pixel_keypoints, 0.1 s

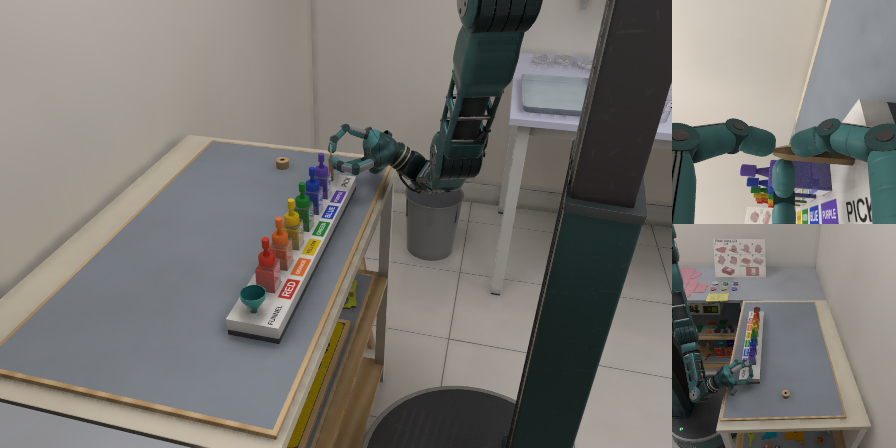R -17 -149 1364, -96 14 -23, 10 98 15, 16, tips 0 -16 135, 13 8 135, -16 9 135. Base. Camera 706, -1 -84 -54

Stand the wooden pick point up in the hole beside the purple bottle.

R552377496501369495503400497t500494501i506503501m497502500 B500500500
